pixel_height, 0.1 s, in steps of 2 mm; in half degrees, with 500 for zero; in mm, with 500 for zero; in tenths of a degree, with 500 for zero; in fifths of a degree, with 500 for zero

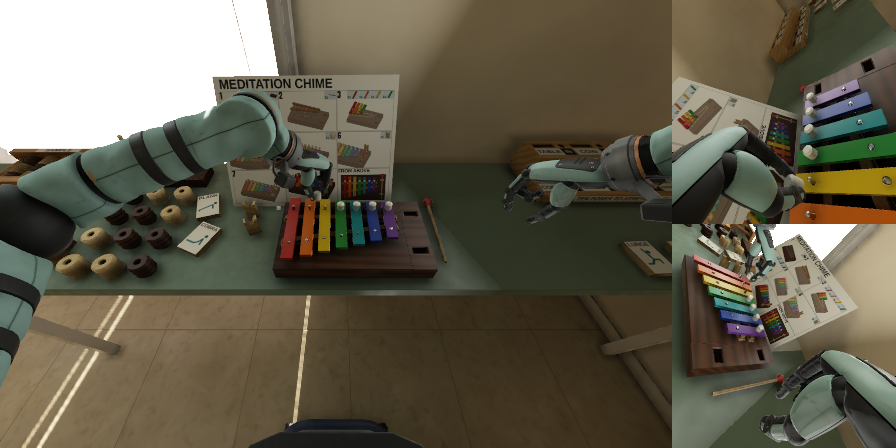R 303 282 264, 0 100 0, -57 0 82, 13, tips 13 21 105, 13 57 106, 5 37 62. L -38 337 367, -1 100 0, -77 -1 -63, 4, tips 13 -26 104, 13 -49 106, 5 -38 53. Base. Head 0 34. Camera 1234, 0 77 64, 100 0 0

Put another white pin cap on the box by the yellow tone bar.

R519210476500500500501t500500500i500500500m500500500 L325197438501500499496t501489497i502512496m500500500 B500500500 E500500
